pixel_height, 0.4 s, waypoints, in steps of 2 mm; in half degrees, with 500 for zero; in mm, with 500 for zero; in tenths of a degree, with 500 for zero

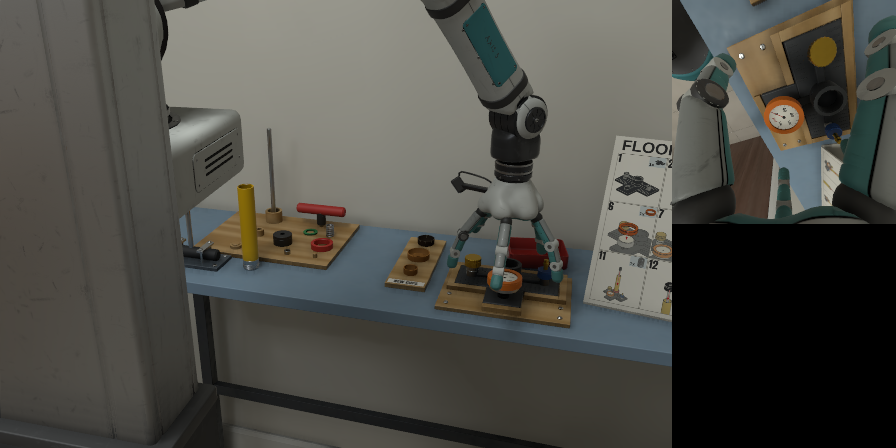R 279 510 1055, 0 100 0, 100 0 -4, 158, tips 0 -90 146, 112 -36 130, 53 73 146, -53 72 146, -112 -37 130. Base. Camera 1356, -1 38 92, 100 2 0

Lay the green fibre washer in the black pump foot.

R487247432498480500477t500516500i500500500m491488500r509488500l500500500 B500501500
